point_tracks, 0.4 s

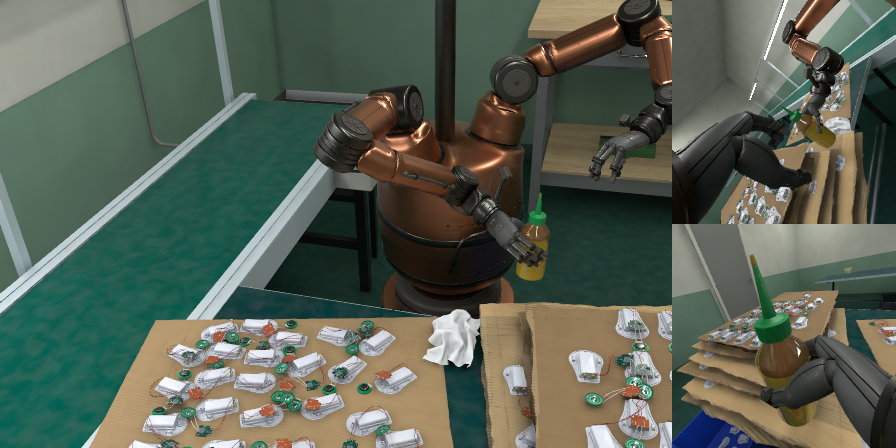R 428 46 1535, 88 44 15, -12 52 -84, 45, tips 13 14 105, 17 70 106, 4 73 106, -11 76 102. L 573 -101 1559, -31 91 26, 78 9 62, 54, tips 13 -6 104, 20 -73 106, 5 -73 105, -8 -34 55. Camera 1043, -7 -86 -51
0: (489.9, 219.6, 1.517)
1: (536.6, 236.6, 1.563)
2: (540.2, 253.7, 1.507)
3: (0.013, 0.014, 0.105)
4: (0.017, 0.070, 0.106)
5: (0.004, 0.073, 0.106)
6: (-0.011, 0.076, 0.102)
10: (626.6, 122.4, 1.528)
11: (612.6, 177.9, 1.582)
12: (593.4, 173.3, 1.536)
13: (0.013, -0.006, 0.104)
14: (0.020, -0.073, 0.106)
15: (0.005, -0.073, 0.105)
16: (-0.008, -0.034, 0.055)

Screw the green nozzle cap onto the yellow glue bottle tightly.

0: (451.5, 221.0, 1.483)
1: (502.9, 245.0, 1.506)
2: (500.2, 258.6, 1.465)
3: (0.016, 0.044, 0.098)
4: (0.017, 0.055, 0.105)
5: (0.004, 0.065, 0.105)
6: (-0.011, 0.074, 0.102)
10: (635.1, 119.4, 1.569)
11: (619.4, 175.6, 1.605)
12: (609.5, 167.7, 1.547)
13: (0.012, -0.005, 0.105)
